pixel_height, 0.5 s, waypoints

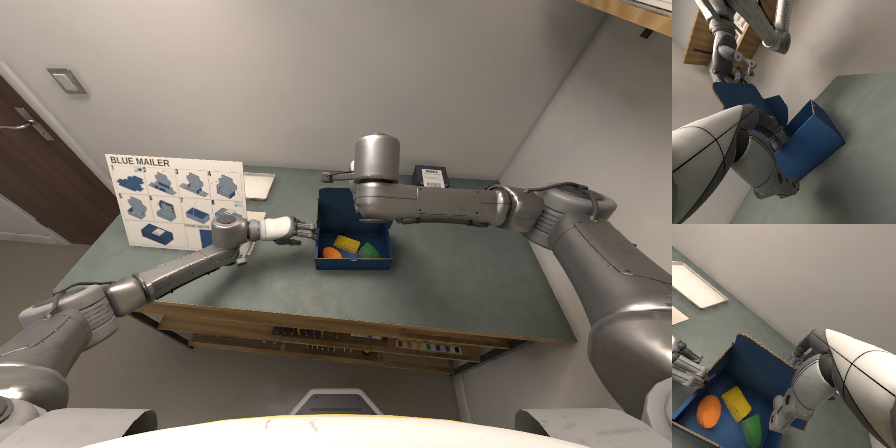R 53 457 465, 0 100 3, 1 -3 100, 28, tips 15 20 122, 16 82 123, 7 46 77, -11 44 71. L -97 641 465, 57 77 27, -80 59 0, 53, tips 13 -17 134, 26 -88 135, 7 -85 135, -11 -43 71. Base. Head 0 50. Camera 702, 0 77 64, 100 0 0

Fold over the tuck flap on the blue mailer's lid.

R355206218529500499500t500500500i500498500m500501505r500500500 L305240053500500503484t500500500i500513499m500503500r500500500 B500500500
